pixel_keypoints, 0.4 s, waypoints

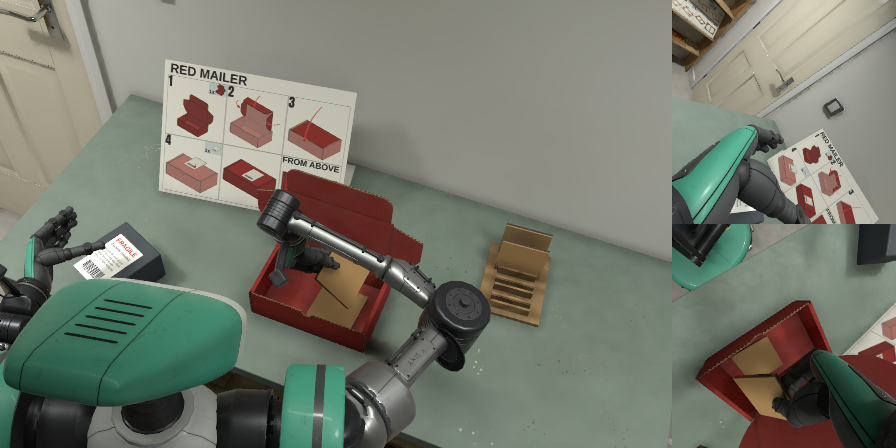R -12 79 1389, 77 29 57, -64 25 73, 3, tips 16 37 124, 21 55 126, 4 54 126, -12 51 121, -28 51 109. L -459 10 1334, 75 -50 43, 66 50 -56, 96, tips 15 12 123, 21 -106 124, 4 -106 125, -13 -107 122, -28 -104 102. Base. Camera 1280, 3 -63 -78

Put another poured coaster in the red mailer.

R437554528492575524487577521t500521491i499486494m500496498r501496498 L187558500 B500500500
